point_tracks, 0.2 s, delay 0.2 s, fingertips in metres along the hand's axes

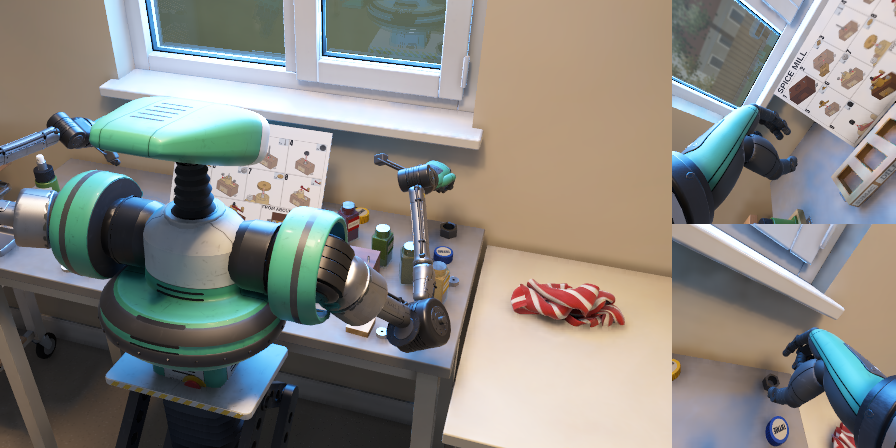R 227 -77 1712, 5 53 85, 56 -72 41, 37, tips 15 11 124, 15 83 126, 6 44 74, -10 40 66, -21 39 60. L -512 -169 1689, -6 49 87, -55 71 -44, 36, tips 15 -22 124, 24 -72 126, 6 -72 125, -10 -40 66, -21 -39 60. Base. Camera 1064, 0 -83 -57
0: (431.0, 162.0, 1.610)
1: (421.5, 199.7, 1.700)
2: (433.4, 183.3, 1.724)
3 thumb: (0.015, 0.011, 0.124)
4 index: (0.015, 0.083, 0.126)
5 middle: (0.006, 0.044, 0.074)
6 ring: (-0.010, 0.040, 0.066)
7 little: (-0.021, 0.039, 0.060)
10: (112.3, 122.6, 1.585)
11: (115.1, 160.7, 1.677)
12: (130.8, 145.4, 1.701)
13 thumb: (0.015, -0.022, 0.124)
14 index: (0.024, -0.072, 0.126)
15 middle: (0.006, -0.072, 0.125)
16 ring: (-0.010, -0.040, 0.066)
17 little: (-0.021, -0.039, 0.060)
base: (0.000, 0.000, 0.000)

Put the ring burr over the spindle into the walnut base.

0: (463.3, 177.5, 1.694)
1: (439.6, 213.9, 1.768)
2: (450.9, 202.3, 1.803)
3 thumb: (0.015, 0.010, 0.124)
5 middle: (0.006, 0.043, 0.073)
6 ring: (-0.010, 0.040, 0.065)
7 little: (-0.021, 0.039, 0.059)
17 little: (-0.021, -0.039, 0.059)
